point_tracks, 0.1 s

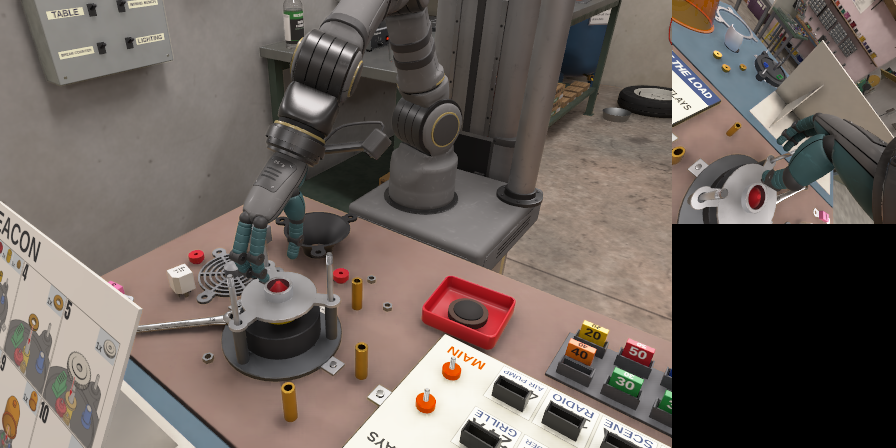R -67 41 549, 1 85 53, -64 41 -65, 39, tips 13 14 105, 20 65 105, 5 65 105. Base. Camera 470, -2 -85 -52
0: (266.4, 160.8, 0.486)
1: (293.4, 247.8, 0.568)
2: (255.6, 272.0, 0.530)
3: (0.013, 0.014, 0.105)
4: (0.020, 0.065, 0.105)
5: (0.005, 0.065, 0.105)
base: (0.000, 0.000, 0.000)

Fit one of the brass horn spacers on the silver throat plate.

0: (270.7, 216.6, 0.453)
1: (299.2, 300.6, 0.535)
2: (259.5, 330.4, 0.498)
5: (0.005, 0.066, 0.105)
